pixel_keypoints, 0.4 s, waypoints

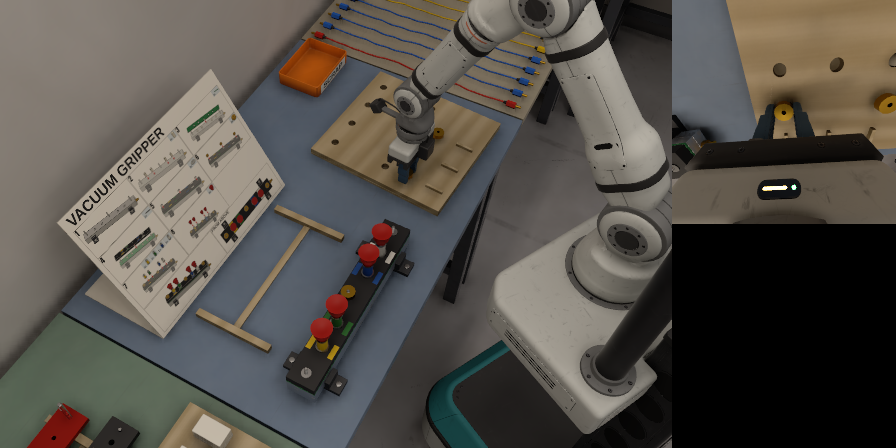R 152 -110 1493, 0 59 81, 55 -68 49, 26. Base. Camera 1177, 0 -59 -81

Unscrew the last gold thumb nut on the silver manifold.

R575362498563434496577407501 B501500500
